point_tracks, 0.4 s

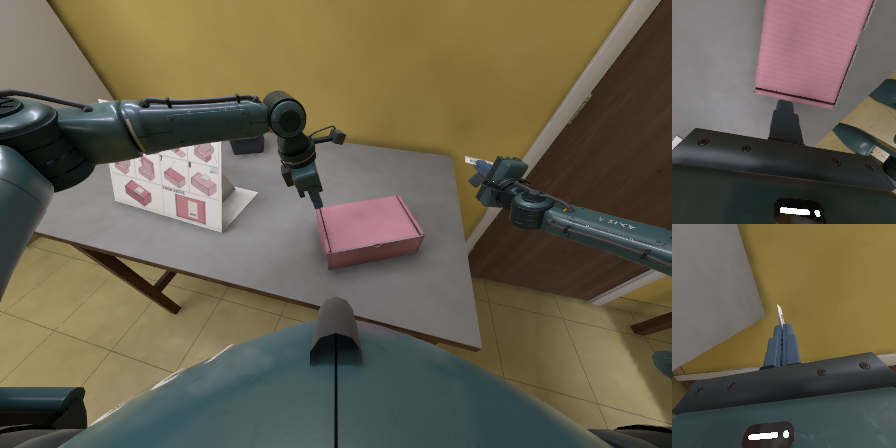R 390 -157 603, 3 -63 78, 8 -78 -63, 0. L -44 -51 528, 21 62 75, 22 72 -66, 0. Base. Head 0 48. Camera 1341, 0 -67 -74
0: (504.5, 186.8, 0.510)
1: (477.9, 168.1, 0.610)
2: (481.5, 161.0, 0.597)
10: (300.0, 158.6, 0.438)
11: (317.2, 204.2, 0.522)
12: (315.9, 198.7, 0.535)
base: (0.000, 0.000, 0.000)
head: (0.000, 0.836)

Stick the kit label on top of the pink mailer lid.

0: (489.9, 199.7, 0.480)
1: (456.3, 178.1, 0.579)
2: (459.3, 170.9, 0.567)
10: (322.7, 157.8, 0.450)
11: (336.0, 202.5, 0.534)
12: (334.2, 197.0, 0.547)
